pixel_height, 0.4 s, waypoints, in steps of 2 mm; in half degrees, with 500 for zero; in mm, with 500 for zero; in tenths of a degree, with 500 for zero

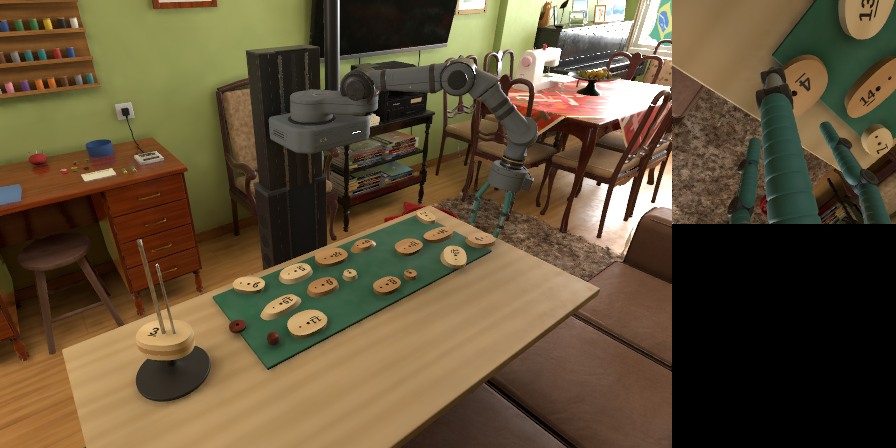R 476 670 1175, -14 99 -2, -85 -13 -52, 93. Base. Camera 1526, 0 49 87, 100 1 0

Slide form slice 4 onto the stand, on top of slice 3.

R487234412500499499500 B500501500
